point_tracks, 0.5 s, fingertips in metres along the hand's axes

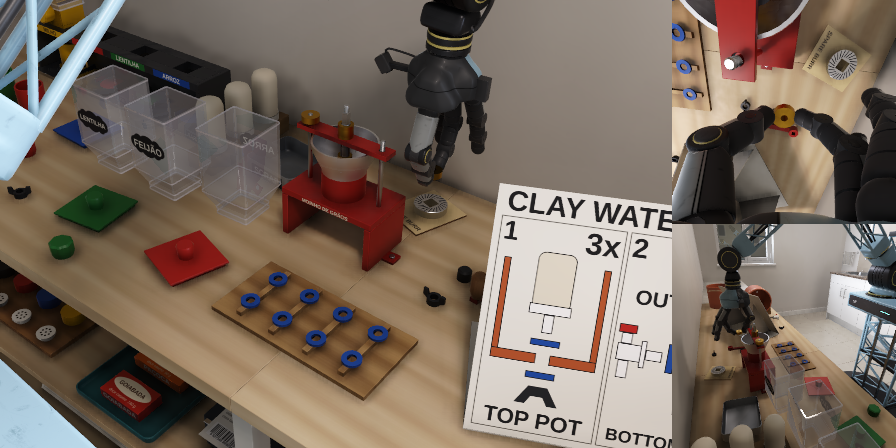R 142 -88 1068, -3 81 59, 53 -48 70, 21, tips 0 -23 175, 30 95 176, 0 21 178, -30 98 175. Camera 728, 2 -80 -59
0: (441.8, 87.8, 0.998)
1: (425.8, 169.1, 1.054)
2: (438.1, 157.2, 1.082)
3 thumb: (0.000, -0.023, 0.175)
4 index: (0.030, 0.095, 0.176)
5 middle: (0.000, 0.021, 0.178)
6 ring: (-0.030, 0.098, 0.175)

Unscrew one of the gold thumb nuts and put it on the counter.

0: (443.2, 175.5, 1.036)
1: (427.6, 245.3, 1.100)
2: (441.3, 239.9, 1.112)
3 thumb: (0.000, -0.011, 0.171)
5 middle: (0.000, 0.002, 0.170)
6 ring: (-0.030, 0.098, 0.176)
